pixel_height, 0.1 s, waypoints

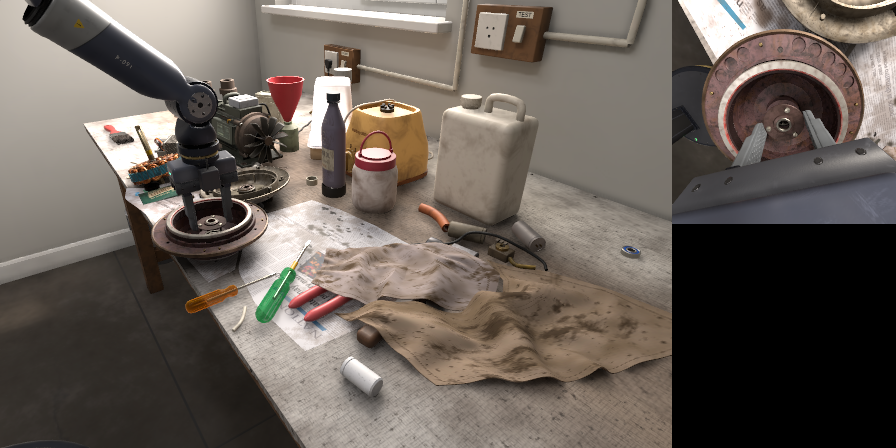R -240 399 726, 0 100 0, 84 0 54, 56. Base. Camera 461, 0 49 87, 100 0 0

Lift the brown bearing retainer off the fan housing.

R209216065500501500499 B500500500
